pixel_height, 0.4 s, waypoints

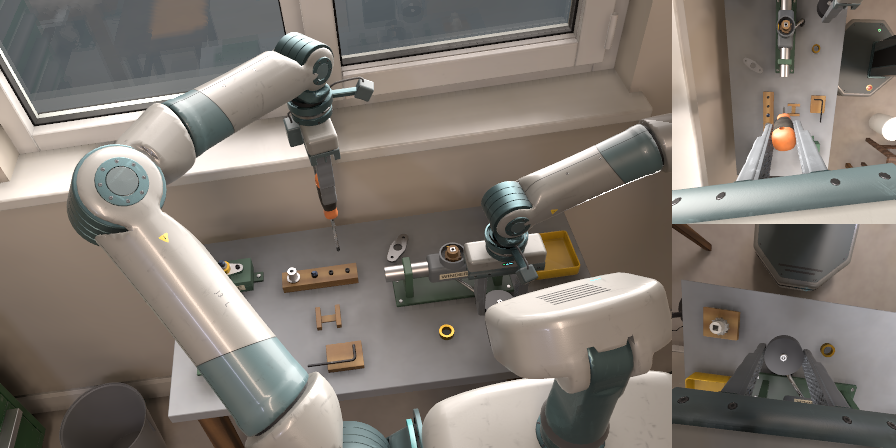R 181 1062 719, 0 100 0, -100 0 -8, 57. L -111 818 812, 0 100 0, 25 0 -97, 31. Base. Camera 1151, -9 74 66, 99 11 0

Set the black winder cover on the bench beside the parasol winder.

R496324019500500500494 L325188333500500500491 B500500500
